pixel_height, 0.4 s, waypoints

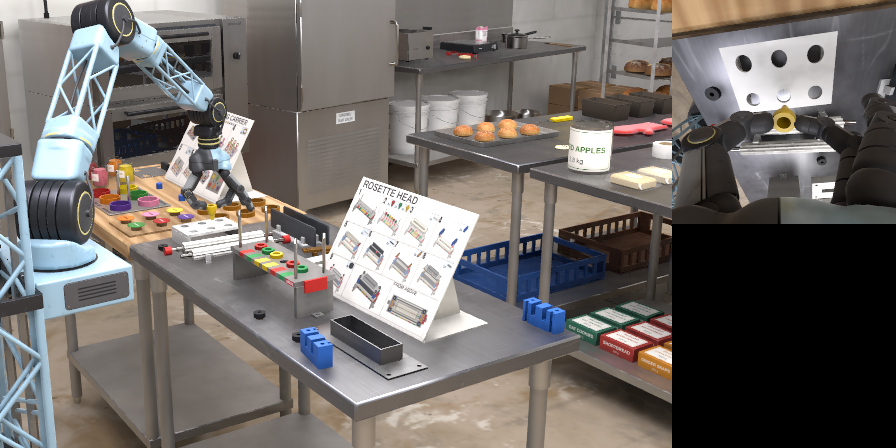R -354 734 2604, 0 100 1, 92 0 39, 24, tips 0 -25 157, 30 106 170, 0 23 159, -30 106 171. Base. Camera 841, 0 29 96, 100 0 0

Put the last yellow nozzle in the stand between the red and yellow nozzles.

R223189183499499500486t500515493i500489506m500476487r500492505
